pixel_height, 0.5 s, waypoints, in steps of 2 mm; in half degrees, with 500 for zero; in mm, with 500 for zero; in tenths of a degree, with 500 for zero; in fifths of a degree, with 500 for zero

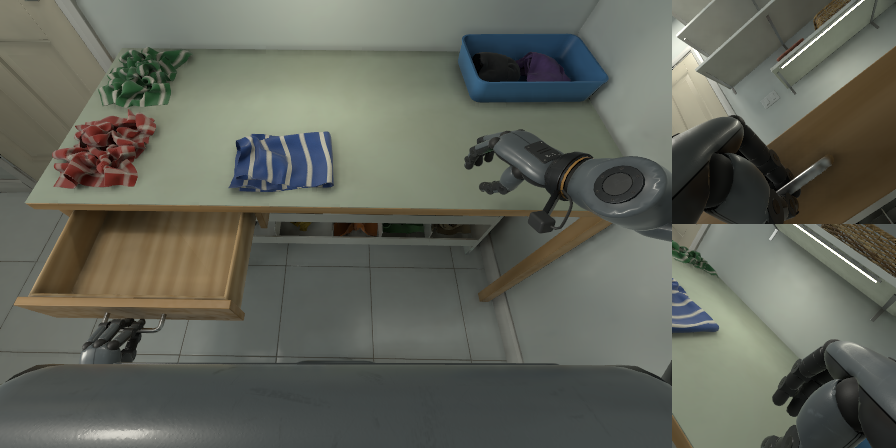R 262 432 352, -14 94 32, -36 -35 86, 29, tips 17 24 123, 26 70 125, 6 70 125, -15 69 121. L -415 659 129, 1 57 82, 1 82 -57, 0, tips 16 -40 123, 24 -52 125, 6 -49 123, -13 -53 120. Base. Head 0 60. Camera 1371, 0 87 50, 100 0 0

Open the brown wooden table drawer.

R480173469500499499501t500499500i500500500m500500500r500500500 L132340356500500500501t506475489i498520491m500504498r500501500 B500500500
